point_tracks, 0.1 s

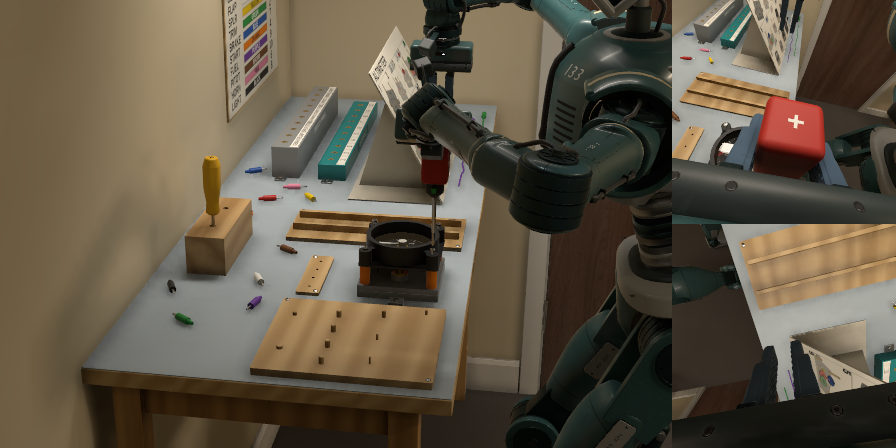R 193 -217 2079, 1 92 39, -98 -6 16, 16. L 159 -130 1759, 14 13 98, 99 6 -15, 42. Base. Camera 809, -1 -92 -38
0: (441.1, 42.3, 2.032)
1: (448.9, 106.3, 2.076)
2: (429.6, 105.5, 2.082)
10: (431.7, 123.5, 1.642)
11: (455.9, 141.1, 1.755)
12: (416.6, 139.1, 1.764)
base: (0.000, 0.000, 0.000)

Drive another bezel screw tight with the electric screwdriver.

0: (441.2, 42.4, 2.032)
1: (449.0, 106.4, 2.076)
2: (429.7, 105.6, 2.082)
10: (431.7, 123.5, 1.642)
11: (451.5, 141.0, 1.756)
12: (420.8, 139.4, 1.763)
